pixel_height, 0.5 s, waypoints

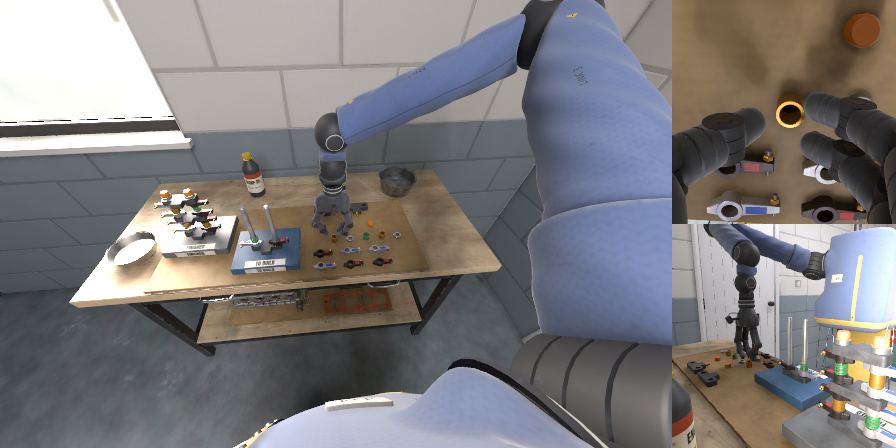R -13 589 541, -1 100 -1, 100 1 9, 25, tips 0 -25 176, 15 23 178, -15 23 178. Base. Head -15 45. Camera 655, 0 72 70, 100 0 0

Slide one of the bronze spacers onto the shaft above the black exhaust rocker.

R332235038500500500501t500500500i500499499m500500500 B500500500
